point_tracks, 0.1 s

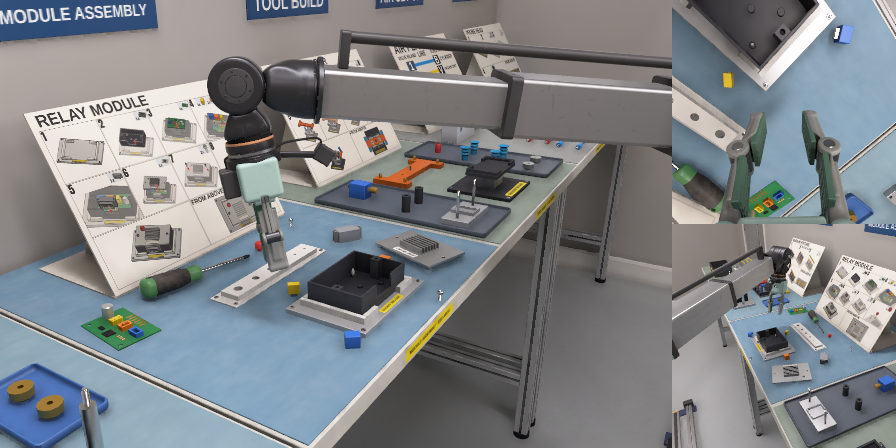R -83 41 837, 18 94 29, 25 24 -94, 35. Camera 446, -1 -93 -37
0: (254.6, 167.3, 0.802)
1: (270.5, 247.7, 0.863)
2: (276.8, 259.2, 0.811)

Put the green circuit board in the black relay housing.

0: (227.1, 171.0, 0.787)
1: (226.4, 251.7, 0.849)
2: (250.7, 262.2, 0.812)
